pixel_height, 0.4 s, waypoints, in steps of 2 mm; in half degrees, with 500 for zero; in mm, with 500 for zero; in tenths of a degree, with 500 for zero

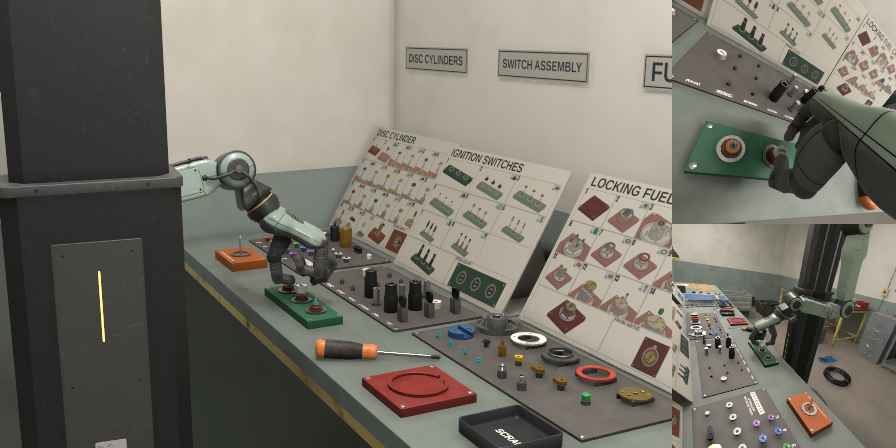R -67 481 1601, 0 100 0, 100 0 6, 14, tips 22 33 129, 23 79 131, 8 52 87, -13 48 78. Base. Camera 1347, 0 22 98, 100 1 0

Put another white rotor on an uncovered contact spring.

R343259442500499500501t500499500i500500500m499500502r500500502 B500500500
